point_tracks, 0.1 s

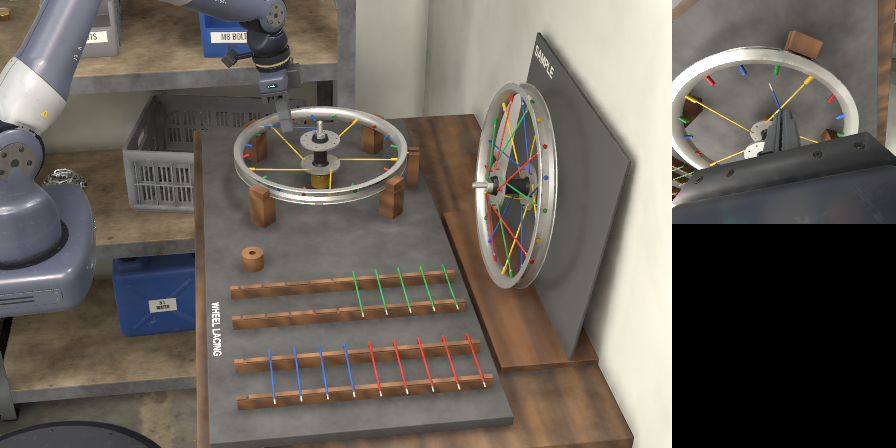R -92 -187 1915, 17 82 54, 4 -55 83, 1. Base. Camera 1036, 0 -83 -56
0: (272.7, 64.9, 1.851)
1: (285.3, 125.9, 1.907)
2: (286.3, 120.5, 1.924)
base: (0.000, 0.000, 0.000)

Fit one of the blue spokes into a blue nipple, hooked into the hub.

0: (272.8, 73.4, 1.860)
1: (285.6, 133.6, 1.917)
2: (286.5, 128.3, 1.934)
